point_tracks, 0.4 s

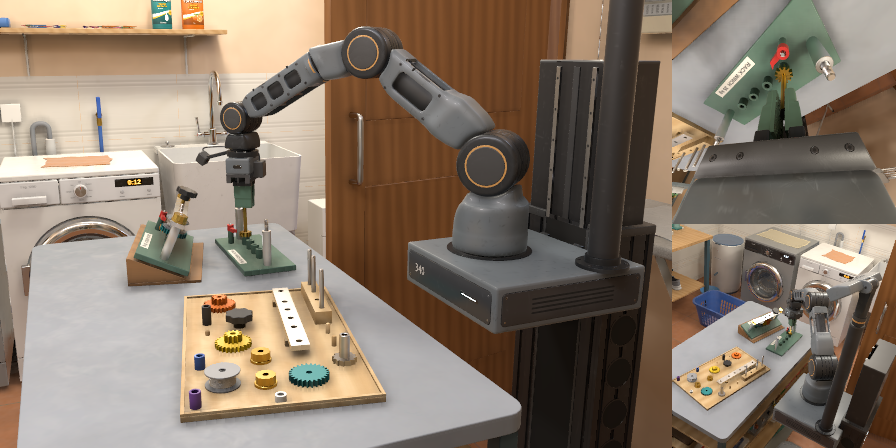R -205 -50 1549, 1 97 25, 14 -24 96, 7. Base. Camera 439, 0 -97 -24
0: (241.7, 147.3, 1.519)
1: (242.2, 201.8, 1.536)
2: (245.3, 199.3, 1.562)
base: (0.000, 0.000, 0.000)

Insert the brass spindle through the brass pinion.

0: (241.9, 152.4, 1.522)
1: (242.7, 206.5, 1.542)
2: (245.1, 204.5, 1.561)
